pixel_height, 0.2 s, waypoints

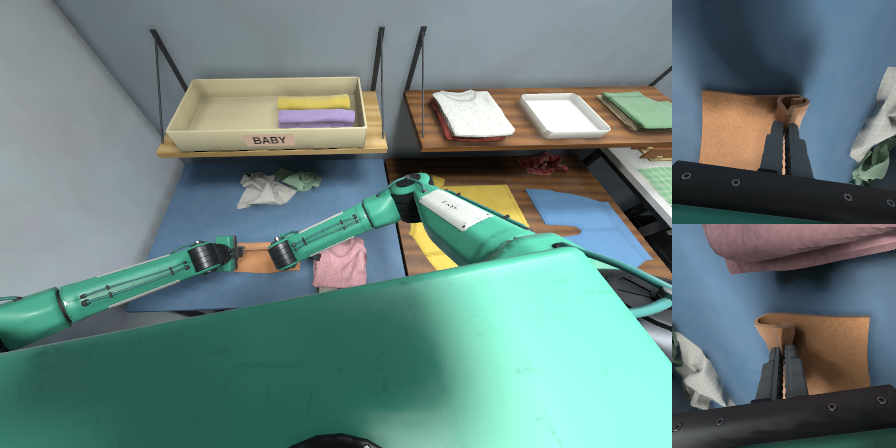R -162 759 336, -9 87 48, 0 48 -88, 4. L -345 758 327, 7 87 49, -5 -49 87, 4. Base. Camera 806, 0 87 50, 100 0 0

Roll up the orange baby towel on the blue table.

R291253038524501501501 L240255038524499501501 B500500500
